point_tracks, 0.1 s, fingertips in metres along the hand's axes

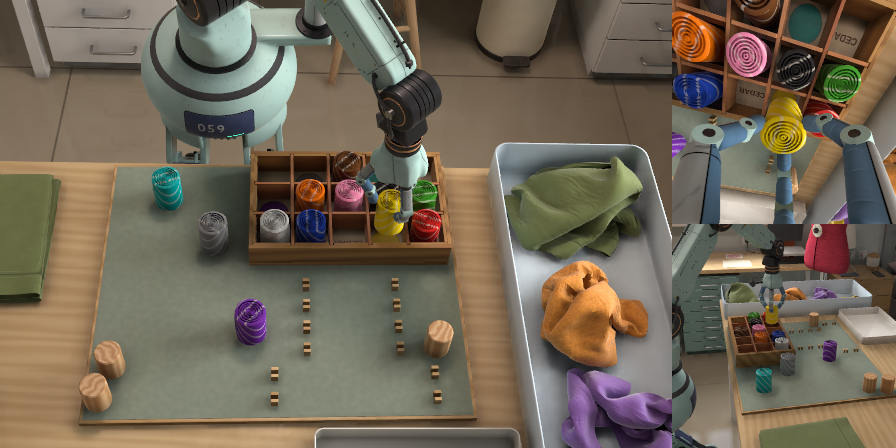R 99 -41 1563, -5 59 81, 97 21 -9, 47, tips 0 -32 146, 27 16 146, -27 15 146. Base. Camera 2206, 5 -59 -81
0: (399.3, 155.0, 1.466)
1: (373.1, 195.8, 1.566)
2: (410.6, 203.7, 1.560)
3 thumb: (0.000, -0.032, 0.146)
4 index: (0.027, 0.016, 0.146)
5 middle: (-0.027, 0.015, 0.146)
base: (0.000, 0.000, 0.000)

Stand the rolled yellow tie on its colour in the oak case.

0: (398.9, 157.2, 1.470)
1: (376.9, 198.5, 1.570)
2: (406.1, 204.7, 1.565)
3 thumb: (0.000, -0.020, 0.142)
4 index: (0.012, 0.007, 0.140)
5 middle: (-0.012, 0.007, 0.140)
